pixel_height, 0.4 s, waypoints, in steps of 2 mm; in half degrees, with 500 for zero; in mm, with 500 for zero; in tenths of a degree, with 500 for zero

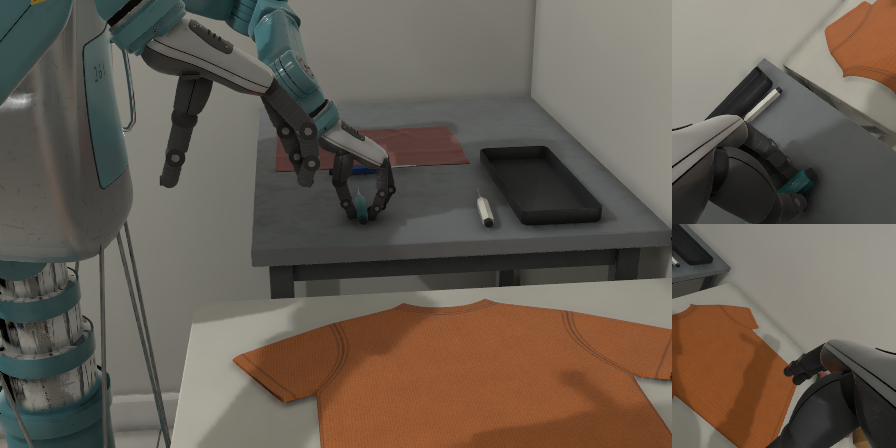R -94 256 743, 0 100 0, 100 0 7, 96, tips 15 -12 123, 21 106 124, 4 106 125. L 27 494 1241, 0 100 0, -100 0 -5, 14, tips 15 -32 124, 22 -60 126, 4 -61 126. Base. Camera 1330, -1 38 92, 100 3 0

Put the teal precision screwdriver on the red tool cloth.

L361184437500500500487t502490498i499507498m500502499 B500501500
